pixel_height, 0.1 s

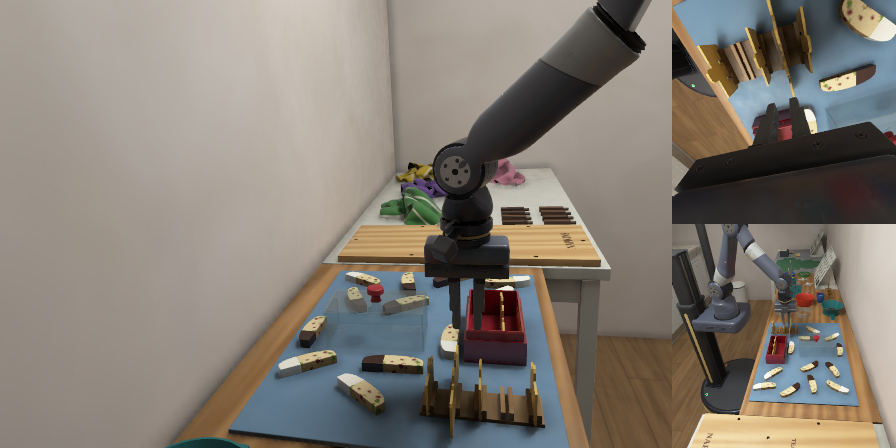R 160 351 684, 0 100 1, -97 0 26, 18. Base. Camera 463, -2 27 96, 100 8 0

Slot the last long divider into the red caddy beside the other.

R457330109499500500500 B500500500
